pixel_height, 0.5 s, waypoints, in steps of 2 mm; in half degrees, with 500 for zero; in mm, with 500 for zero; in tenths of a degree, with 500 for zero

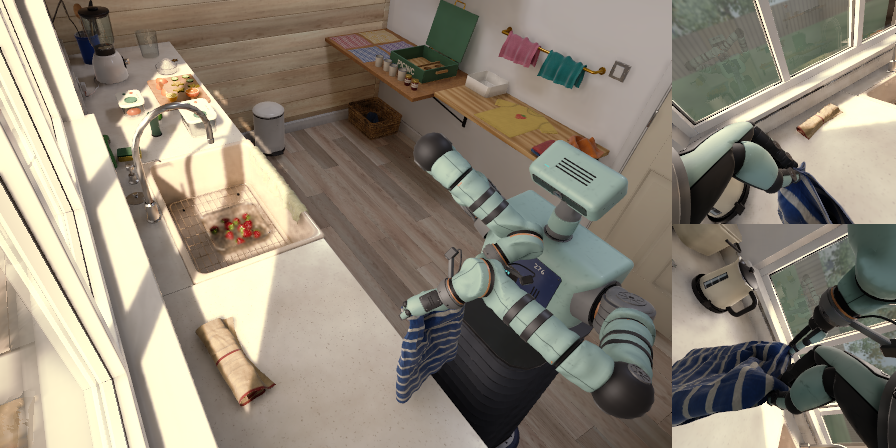R 317 807 673, -37 91 20, -80 -20 -57, 1, tips 13 29 105, 17 42 105, 4 43 106. L 205 805 609, -15 91 39, 89 -5 45, 0, tips 12 -29 105, 17 -39 104, 4 -39 104. Base. Camera 2063, 4 67 74, 100 -6 0

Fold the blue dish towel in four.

R426285622492500496499t502524490i499485493m500492496 L381301623491500494500t504478491i499513494m500505497 B500500500
